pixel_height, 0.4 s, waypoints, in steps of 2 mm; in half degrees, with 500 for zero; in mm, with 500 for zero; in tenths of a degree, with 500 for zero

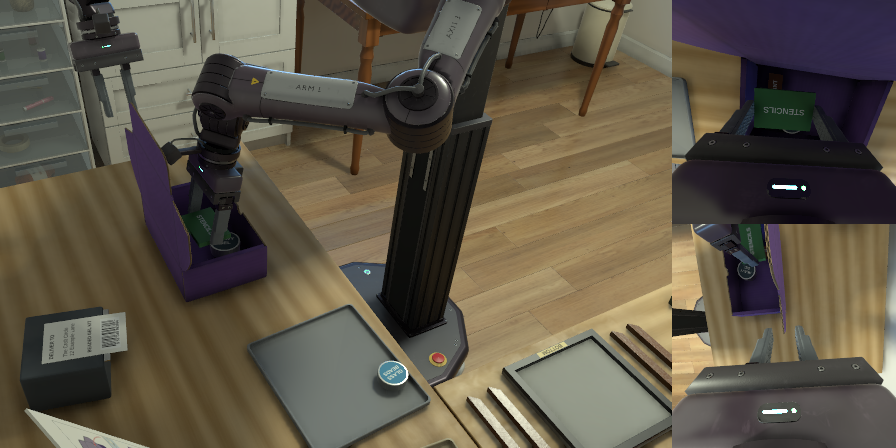R -340 592 1028, 21 93 -31, -87 4 -48, 31. L -175 719 878, -18 98 -12, -54 0 84, 84. Base. Camera 1623, 4 63 78, 100 -7 0

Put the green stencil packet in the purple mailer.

R119107515 L180207441500505501498 B500500500
